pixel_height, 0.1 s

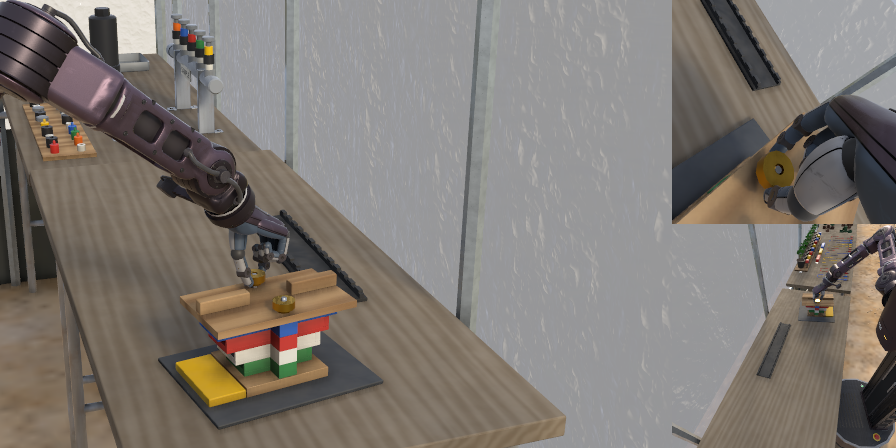R -97 549 1258, 0 100 0, 68 0 74, 10, tips 8 24 104, 19 56 105, 5 37 58, -9 35 51, -18 33 46. Base. Camera 676, 1 35 94, 100 -2 0

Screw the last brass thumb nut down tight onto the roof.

R253273128500523500490t511537480i500465480m500500499r500500498l501500499 B500500500
